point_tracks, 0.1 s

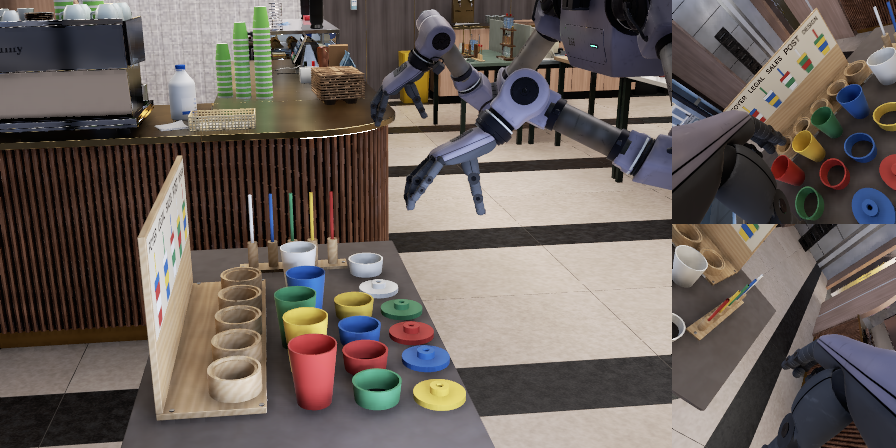R 161 -267 1955, 12 82 57, -99 12 3, 96, tips 15 -12 123, 26 105 124, 5 106 125, -16 106 122, -40 102 103. L 185 -32 1319, -9 98 20, 99 10 -5, 96, tips 15 12 123, 26 -105 124, 5 -106 125, -16 -106 122, -40 -102 103. Base. Camera 670, -2 -95 -30
0: (395.6, 71.8, 1.887)
1: (422.4, 113.2, 1.953)
2: (376.2, 119.1, 1.957)
3: (0.015, -0.012, 0.123)
4: (0.026, 0.105, 0.124)
5: (0.005, 0.106, 0.125)
6: (-0.016, 0.106, 0.122)
7: (-0.040, 0.102, 0.103)
10: (453.2, 132.7, 1.295)
11: (479.3, 207.3, 1.316)
12: (410.4, 200.5, 1.322)
13: (0.015, 0.012, 0.123)
14: (0.026, -0.105, 0.124)
15: (0.005, -0.106, 0.125)
16: (-0.016, -0.106, 0.122)
17: (-0.040, -0.102, 0.103)
base: (0.000, 0.000, 0.000)

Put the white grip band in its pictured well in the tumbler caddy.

0: (395.5, 71.6, 1.888)
1: (422.3, 113.0, 1.954)
2: (376.1, 119.0, 1.958)
10: (450.7, 141.9, 1.325)
11: (478.3, 214.0, 1.345)
12: (410.7, 208.5, 1.357)
